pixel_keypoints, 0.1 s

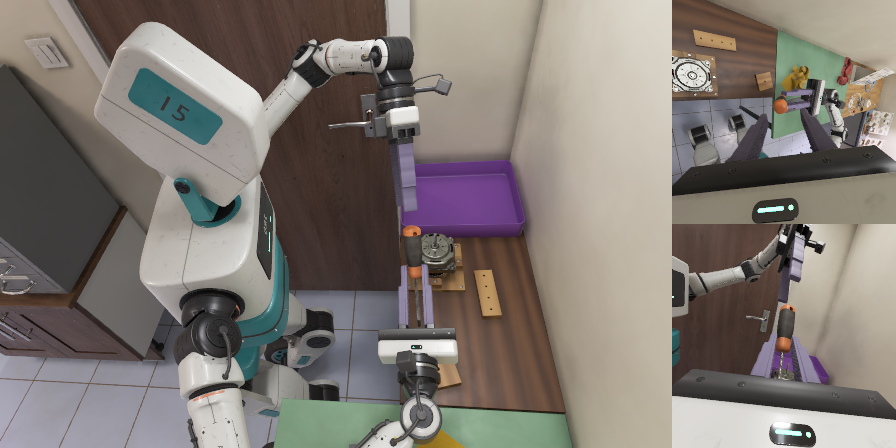R 150 94 798, 7 -81 58, 97 -8 -23, 27. L 130 -41 778, 13 97 19, 3 19 -98, 60. Base. Camera 970, -15 -64 -75

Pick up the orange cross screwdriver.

R578663496570573490581572498 L562368500573470501564461500 B500500500
